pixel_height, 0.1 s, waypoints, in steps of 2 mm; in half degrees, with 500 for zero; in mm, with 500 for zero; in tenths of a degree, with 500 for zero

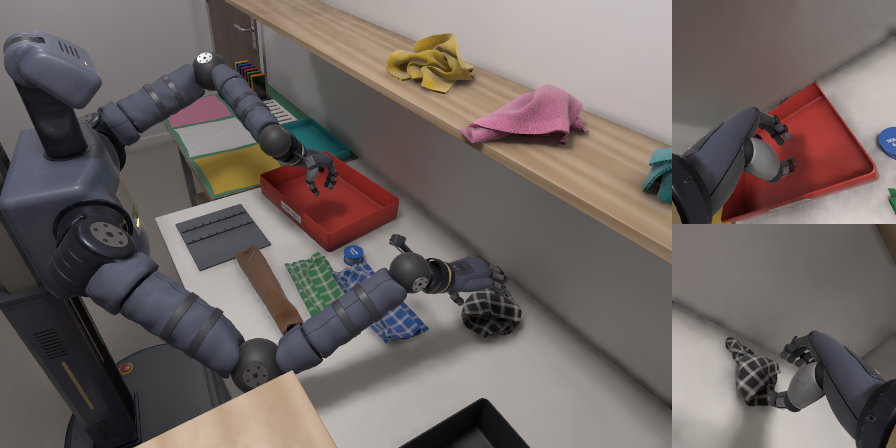R 301 674 630, 41 90 16, 84 -44 31, 57, tips 15 11 125, 21 83 125, 4 83 125, -13 83 121, -28 85 109. L -27 650 977, 10 99 9, -72 14 -68, 27, tips 15 -26 124, 24 -68 125, 7 -68 125, -10 -40 66, -22 -39 60. Base. Camera 1588, 1 62 78, 100 -1 0

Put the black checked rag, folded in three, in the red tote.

R477309457500500500501t500501500i500499500m500499500r500500500l500499500 L322188469500502500500t500500500i500500500m500500500r500500499l500500500 B500500528
